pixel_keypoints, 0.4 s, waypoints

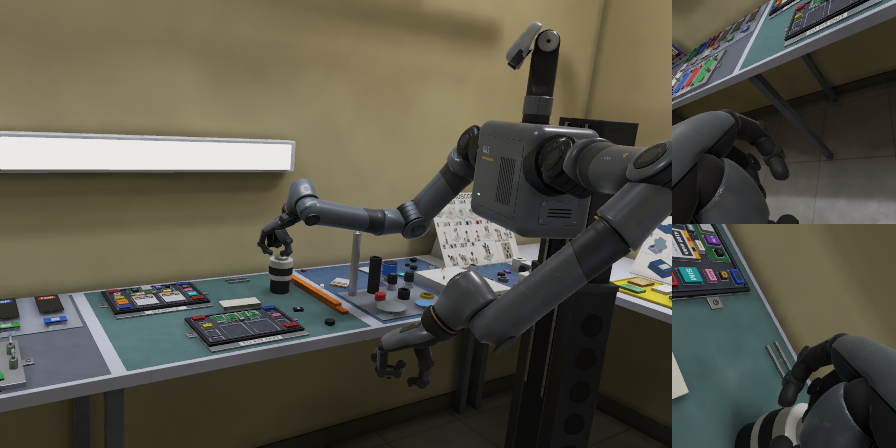R -171 91 1674, 7 94 34, -82 -14 55, 12, tips 17 26 108, 26 66 109, 6 44 74, -13 40 67. L 113 288 1032, -9 97 21, 92 16 -35, 16, tips 17 -24 108, 26 -69 109, 6 -44 75, -13 -40 66. Base. Camera 588, 8 -97 -21

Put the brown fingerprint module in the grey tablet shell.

R449469549456521560444519554t500500500i500500500m500500500r500501499 L568643500t500501500i500499499m500500500r500500500 B500500500
